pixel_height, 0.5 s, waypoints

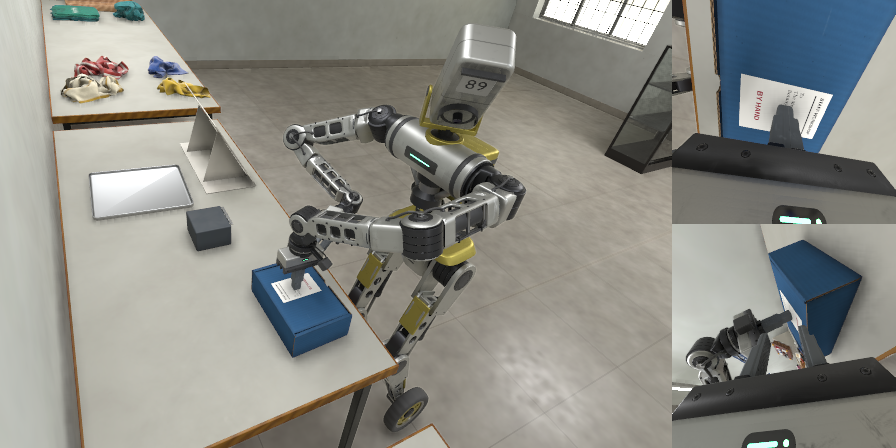R 56 768 944, -46 23 -85, 22 97 14, 40. L 8 800 814, -2 100 -1, -85 -2 -53, 0. Base. Camera 892, 8 58 81, 99 -14 0

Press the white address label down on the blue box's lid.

R316245123500500500500 L295285086500500500543 B500500500
